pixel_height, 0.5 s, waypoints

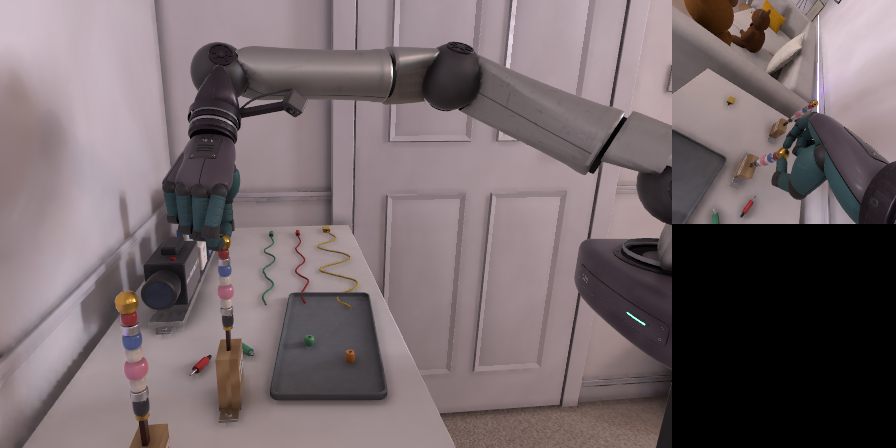R -140 186 527, 0 100 0, -1 0 -100, 7, tips 17 30 106, 18 61 108, 7 44 74, -10 40 66, -22 40 59. Base. Camera 401, 0 28 96, 100 0 0

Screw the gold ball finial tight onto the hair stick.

R220247215500526500493t501508496i501492496m500500495r500500495l502501495 B500500500
